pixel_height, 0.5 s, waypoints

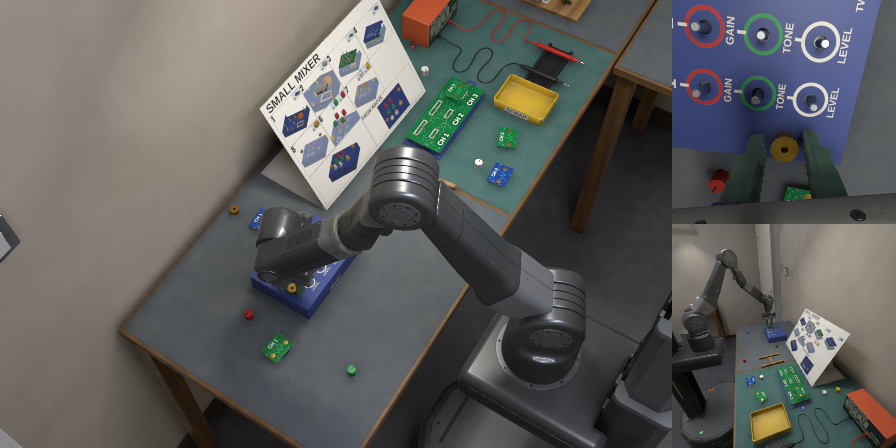R -183 1583 845, 0 100 1, 93 0 -36, 29. Base. Camera 1652, -5 85 53, 100 6 0

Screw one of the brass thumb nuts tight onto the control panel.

R291286069500366500500 B500500500
